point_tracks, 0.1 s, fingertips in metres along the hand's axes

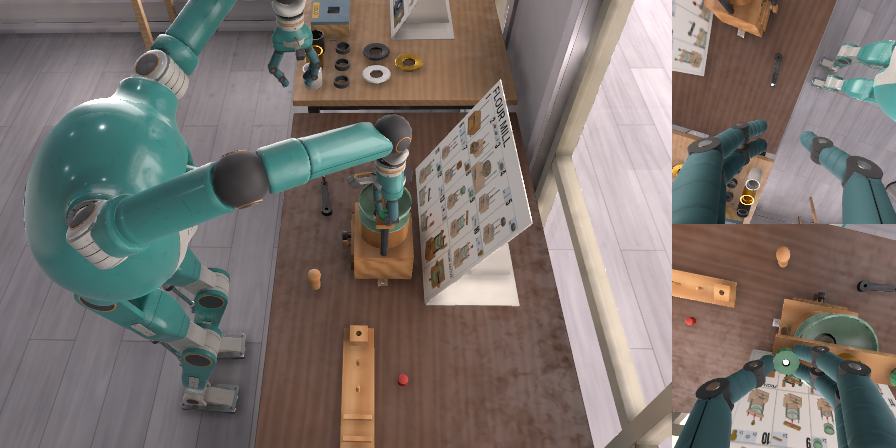R 109 -22 1258, 2 61 79, -20 -77 60, 17, tips 0 -17 145, 12 18 146, -12 16 145. L -94 -343 1382, 3 62 79, -97 22 -14, 36, tips 0 26 145, 12 -26 147, -12 -26 146. Base. Camera 1221, -3 -62 -79
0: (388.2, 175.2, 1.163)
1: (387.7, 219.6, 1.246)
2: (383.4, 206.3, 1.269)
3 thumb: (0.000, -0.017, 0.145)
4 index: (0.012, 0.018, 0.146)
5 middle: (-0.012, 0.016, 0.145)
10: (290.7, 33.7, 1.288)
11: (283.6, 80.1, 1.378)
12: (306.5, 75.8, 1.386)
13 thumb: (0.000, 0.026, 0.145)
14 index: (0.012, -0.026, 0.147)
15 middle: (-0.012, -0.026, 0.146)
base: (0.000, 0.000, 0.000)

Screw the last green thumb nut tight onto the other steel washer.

0: (387.0, 175.4, 1.164)
1: (383.4, 216.8, 1.253)
2: (386.0, 209.0, 1.266)
3 thumb: (0.000, 0.002, 0.136)
4 index: (0.012, 0.002, 0.140)
5 middle: (-0.012, 0.002, 0.140)
10: (290.7, 33.7, 1.288)
11: (283.5, 80.2, 1.379)
12: (306.5, 75.8, 1.386)
14 index: (0.012, -0.027, 0.147)
